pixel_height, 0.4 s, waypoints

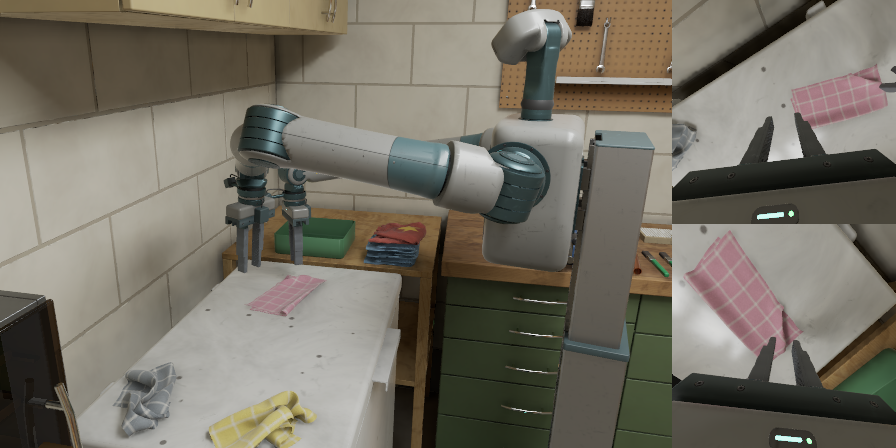R -113 595 1531, 2 100 -3, -33 4 94, 30. L -215 524 1304, -7 100 2, 56 2 83, 39. Base. Camera 665, 0 30 95, 100 -1 0

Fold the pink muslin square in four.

R295272025500477501497 L249263142 B500500500
